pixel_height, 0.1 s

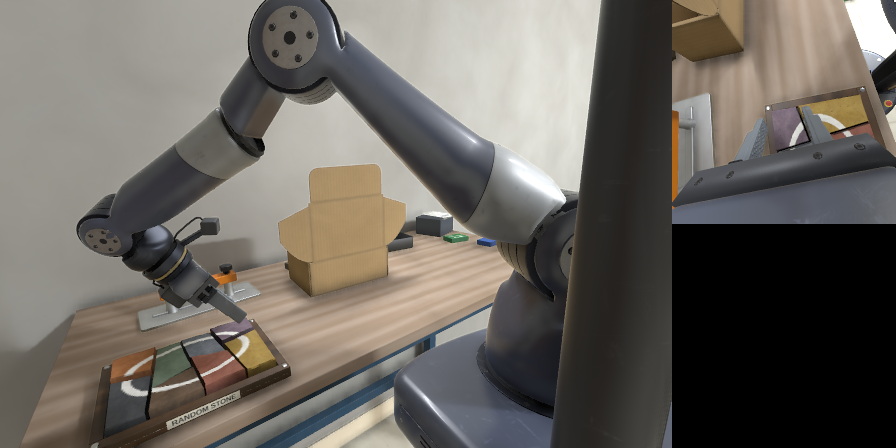R -198 251 498, 49 79 37, 61 0 -79, 52. Base. Camera 322, -1 21 98, 100 5 0

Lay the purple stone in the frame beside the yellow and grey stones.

R237287111500499500540
